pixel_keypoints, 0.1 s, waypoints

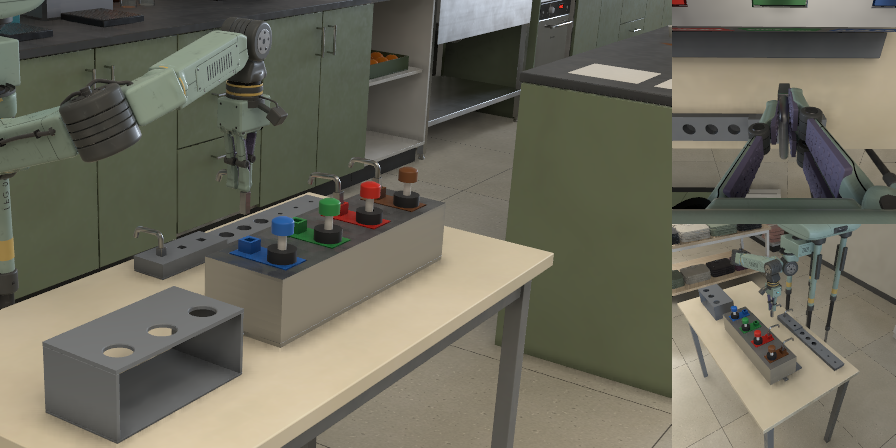R -164 -79 1962, -5 95 32, -56 24 -79, 9. Base. Camera 753, 5 -95 -32

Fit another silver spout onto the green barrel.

R432327486434427484428431487 B500500500
